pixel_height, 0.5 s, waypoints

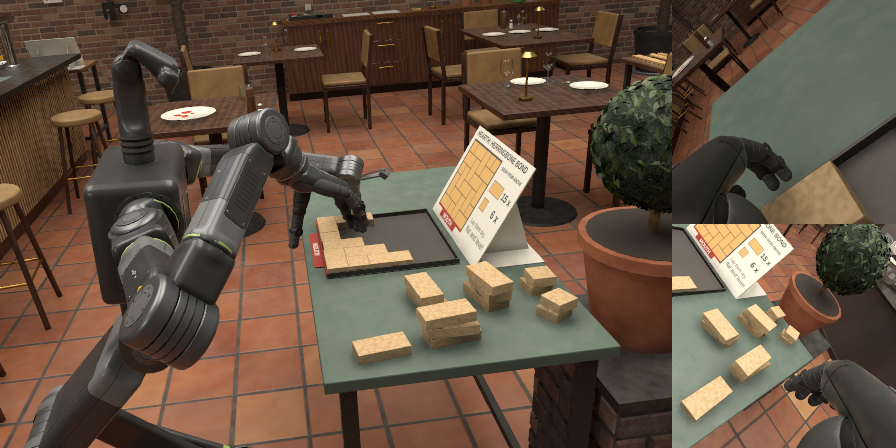R -50 434 949, 0 100 0, 85 0 52, 96, tips 15 -12 123, 21 106 124, 4 106 125, -13 107 122, -28 104 102. L 2 750 1748, -1 100 7, 11 7 -99, 64, tips 15 -7 124, 24 -86 125, 7 -85 125, -10 -41 65, -22 -39 58. Base. Camera 783, -3 41 91, 100 7 0

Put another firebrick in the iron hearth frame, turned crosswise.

R324231349500500500500 L352213037500500500507t500502500i499494500m499494500r500500501l501500501 B500500500
